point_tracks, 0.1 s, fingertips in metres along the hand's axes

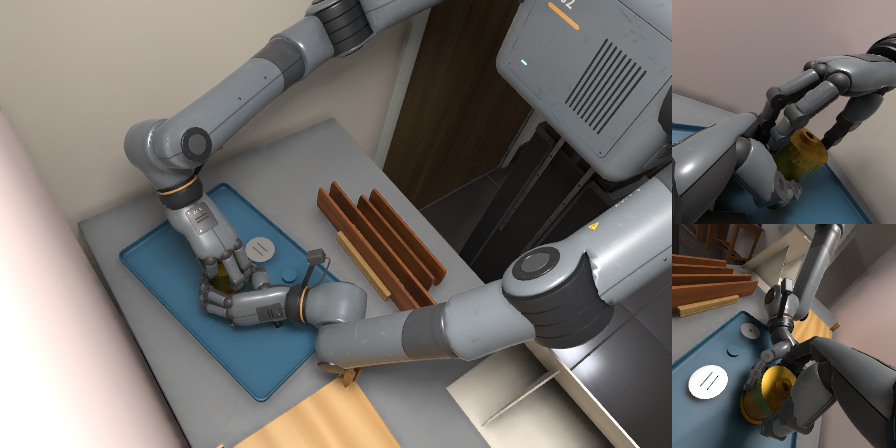R -189 60 825, -13 56 82, 68 66 -34, 77, tips 17 0 123, 28 94 125, 6 94 124, -13 40 66. L -193 88 866, -63 -42 65, 77 -48 43, 48, tips 17 -14 124, 26 -78 124, 6 -79 125, -14 -43 57. Base. Camera 832, 12 -56 -82
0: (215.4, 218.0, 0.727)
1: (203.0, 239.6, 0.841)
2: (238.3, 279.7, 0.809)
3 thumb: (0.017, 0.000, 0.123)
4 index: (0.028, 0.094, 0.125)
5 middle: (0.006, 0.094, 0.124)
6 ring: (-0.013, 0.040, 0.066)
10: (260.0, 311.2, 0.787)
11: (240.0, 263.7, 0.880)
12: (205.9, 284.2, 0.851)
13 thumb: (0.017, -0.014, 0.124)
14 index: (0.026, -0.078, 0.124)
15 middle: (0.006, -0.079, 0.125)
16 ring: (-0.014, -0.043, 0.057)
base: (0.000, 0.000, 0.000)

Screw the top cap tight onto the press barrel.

0: (214.9, 218.0, 0.724)
1: (196.3, 245.0, 0.832)
2: (245.3, 273.2, 0.815)
10: (260.0, 311.1, 0.787)
11: (236.6, 265.5, 0.877)
12: (209.7, 281.7, 0.854)
13 thumb: (0.023, -0.055, 0.112)
14 index: (0.025, -0.057, 0.119)
15 middle: (0.006, -0.057, 0.118)
16 ring: (-0.013, -0.043, 0.057)
